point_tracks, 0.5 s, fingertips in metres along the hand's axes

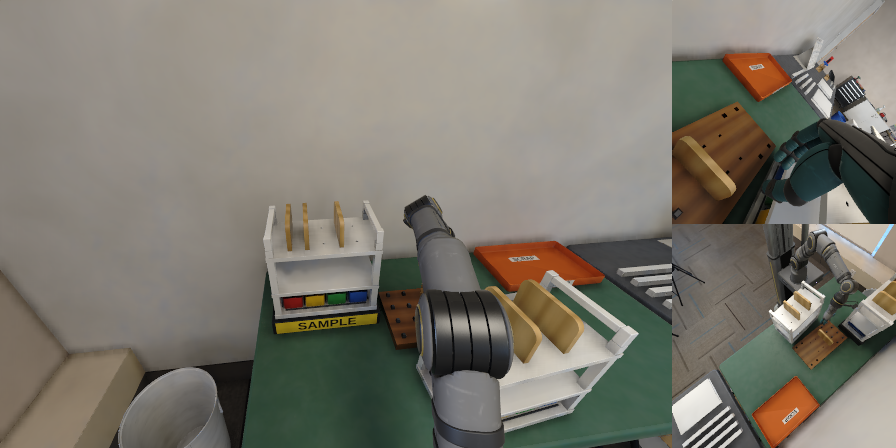R 287 123 703, 1 86 51, 98 -10 15, 23, tips 12 21 105, 18 57 105, 4 57 106. Base. Camera 1438, 0 -86 -52
0: (457.4, 231.4, 0.642)
1: (439.3, 272.0, 0.700)
2: (454.8, 269.8, 0.707)
3 thumb: (0.012, 0.021, 0.105)
4 index: (0.018, 0.057, 0.105)
5 middle: (0.004, 0.057, 0.106)
base: (0.000, 0.000, 0.000)

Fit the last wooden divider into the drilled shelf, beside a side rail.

0: (443.5, 246.8, 0.730)
1: (427.9, 281.1, 0.790)
2: (442.2, 279.8, 0.795)
